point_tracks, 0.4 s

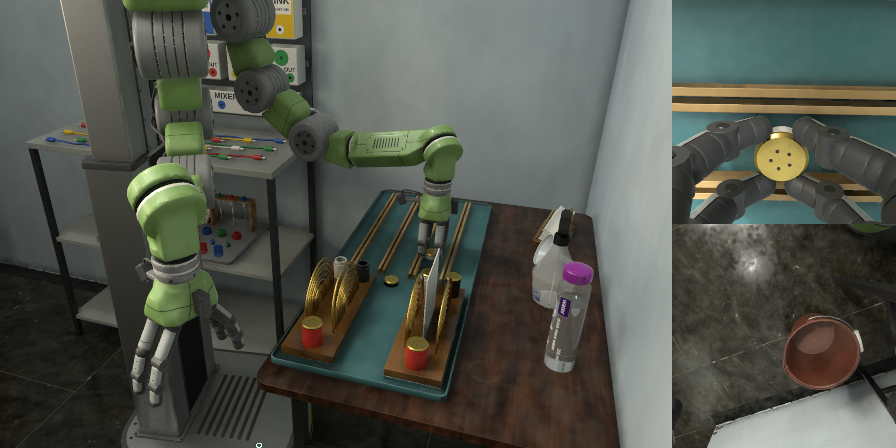R -206 197 820, 0 89 45, 61 -36 70, 126, tips 18 -74 147, 18 74 147, -18 74 147, -18 -74 147. L 223 62 1334, 1 89 45, 33 -42 84, 11, tips 19 12 146, 18 -15 146, -18 -12 145, -18 8 145. Base. Camera 698, -1 -89 -45
0: (179.6, 290.6, 0.766)
1: (146.9, 390.3, 0.769)
2: (228.4, 336.0, 0.872)
3: (0.018, -0.074, 0.147)
4: (0.018, 0.074, 0.147)
5: (-0.018, 0.074, 0.147)
6: (-0.018, -0.074, 0.147)
10: (435.2, 202.5, 1.280)
11: (432.7, 246.6, 1.347)
12: (430.1, 252.8, 1.321)
13: (0.019, 0.012, 0.146)
14: (0.018, -0.015, 0.146)
15: (-0.018, -0.012, 0.145)
16: (-0.018, 0.008, 0.145)
base: (0.000, 0.000, 0.000)

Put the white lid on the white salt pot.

0: (179.2, 290.7, 0.766)
1: (146.6, 390.5, 0.769)
2: (228.1, 336.1, 0.872)
10: (409.2, 190.7, 1.233)
11: (407.3, 238.0, 1.296)
12: (405.3, 242.1, 1.279)
13: (0.018, 0.006, 0.143)
14: (0.018, -0.002, 0.141)
15: (-0.018, -0.004, 0.142)
16: (-0.018, -0.001, 0.142)
base: (0.000, 0.000, -0.001)
